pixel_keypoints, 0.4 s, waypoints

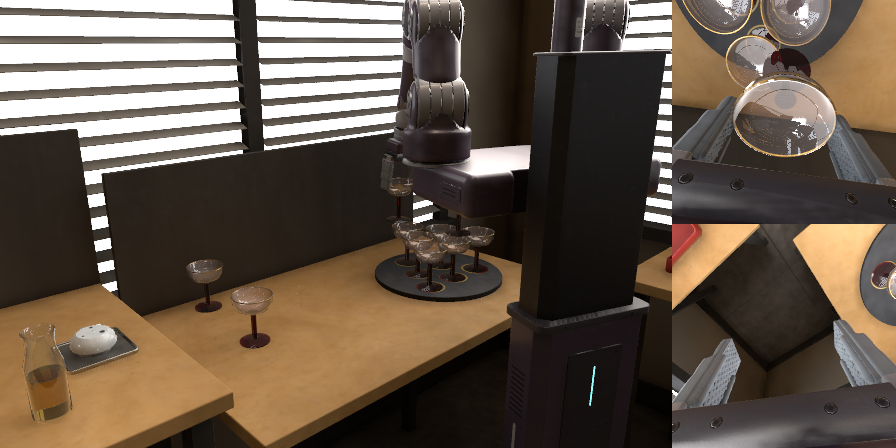R 668 -238 1536, 3 96 28, -97 10 -23, 94. L 173 -114 1563, -10 91 41, -78 18 -60, 89. Base. Camera 597, -2 -96 -28

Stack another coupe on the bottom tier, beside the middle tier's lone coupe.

R748300500762366500725370500 L593373500574439503598432497 B500500500
